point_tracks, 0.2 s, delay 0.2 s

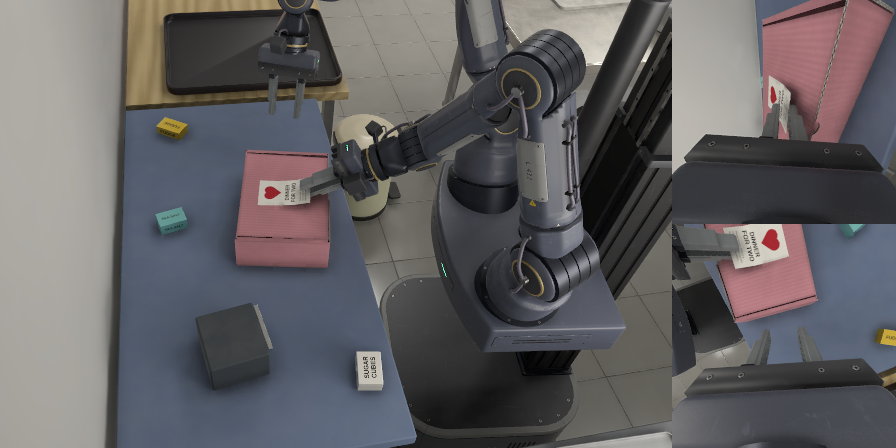R -103 -229 1250, -13 88 47, -98 -17 5, 39. L -52 -70 1186, -90 30 31, 43 60 67, 12. Base. Camera 926, 7 -67 -74
0: (289.2, 48.4, 1.194)
1: (298.1, 111.1, 1.249)
2: (269.3, 106.4, 1.252)
10: (365.8, 165.5, 1.149)
11: (311.7, 191.7, 1.196)
12: (304.0, 181.0, 1.175)
base: (0.000, 0.000, 0.000)

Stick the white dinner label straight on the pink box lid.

0: (289.2, 48.5, 1.194)
1: (298.2, 111.1, 1.249)
2: (269.3, 106.4, 1.252)
10: (368.2, 165.0, 1.148)
11: (314.1, 191.5, 1.196)
12: (306.3, 180.7, 1.174)
